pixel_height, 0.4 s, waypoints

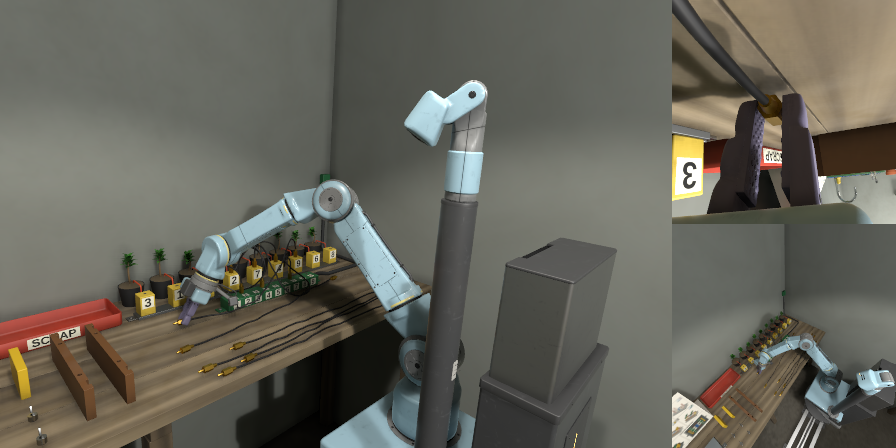R -358 487 937, -39 87 -30, 61 0 -79, 13. Base. Camera 510, 1 23 97, 100 -5 0

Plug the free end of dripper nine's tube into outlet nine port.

R209270155528488504487 B500500500
